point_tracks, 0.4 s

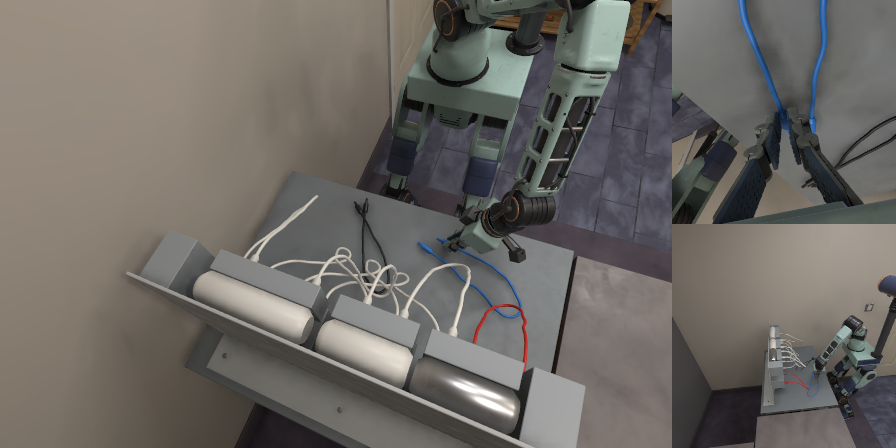R 282 44 971, -19 26 95, -56 77 -32, 11. Base. Camera 948, -14 -47 -87
0: (478.1, 229.1, 0.857)
1: (454.8, 236.2, 0.976)
2: (448.9, 246.2, 0.966)
base: (0.000, 0.000, 0.000)

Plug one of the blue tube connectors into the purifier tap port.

0: (477.8, 232.7, 0.871)
1: (456.3, 236.8, 0.992)
2: (447.5, 251.6, 0.977)
